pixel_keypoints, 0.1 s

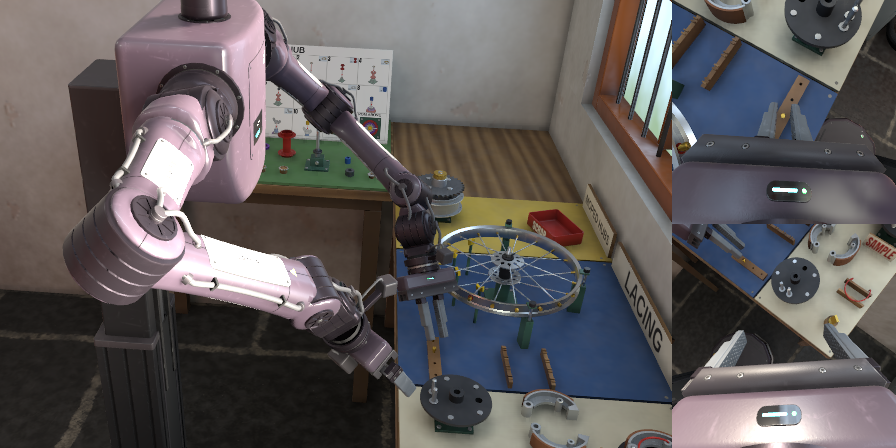R 72 226 1157, 42 54 73, 63 41 -66, 110. L 198 214 1441, 19 98 -9, -93 15 -33, 18. Base. Camera 952, 4 -87 -50

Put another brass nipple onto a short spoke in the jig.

R514663500518680500573745500 L587575502590667502607661502 B500500500
